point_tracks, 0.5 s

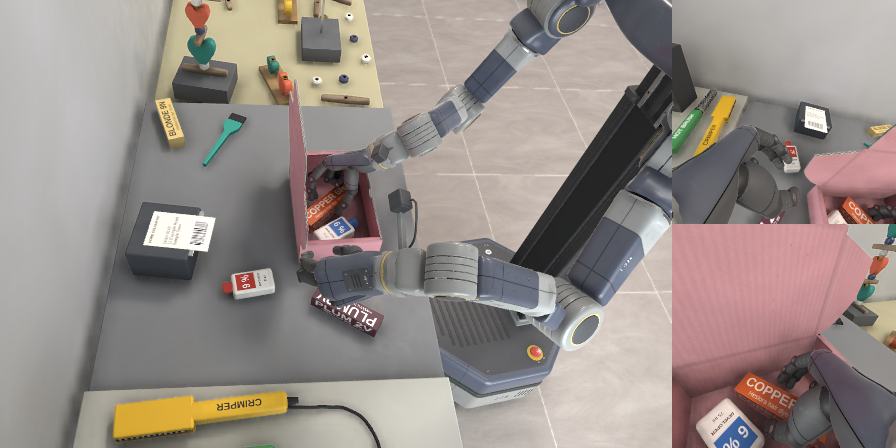R -20 -47 1096, -37 83 42, -83 -49 25, 47, tips 15 16 125, 24 77 125, 6 78 125, -10 41 66, -21 39 59. L -17 51 844, -27 -16 95, 92 -33 20, 30, tips 15 -24 125, 24 -69 125, 7 -70 126, -10 -40 66, -21 -39 59. Base. Camera 888, 10 -59 -80
0: (347.3, 148.5, 1.046)
1: (339.0, 207.9, 1.088)
2: (312.3, 192.4, 1.105)
3: (0.015, 0.016, 0.125)
4: (0.024, 0.077, 0.125)
5: (0.006, 0.078, 0.125)
6: (-0.010, 0.041, 0.066)
7: (-0.021, 0.039, 0.059)
10: (345.7, 273.9, 0.730)
11: (338.6, 249.8, 0.849)
12: (309.5, 260.5, 0.839)
13: (0.015, -0.024, 0.125)
14: (0.024, -0.069, 0.125)
15: (0.007, -0.070, 0.126)
16: (-0.010, -0.040, 0.066)
17: (-0.021, -0.039, 0.059)
base: (0.000, 0.000, 0.000)

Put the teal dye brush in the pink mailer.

0: (351.2, 117.8, 0.999)
1: (343.0, 181.3, 1.040)
2: (314.4, 165.8, 1.056)
3: (0.016, 0.016, 0.125)
4: (0.024, 0.078, 0.125)
5: (0.006, 0.077, 0.125)
6: (-0.010, 0.040, 0.066)
14: (0.023, -0.069, 0.126)
16: (-0.010, -0.040, 0.065)
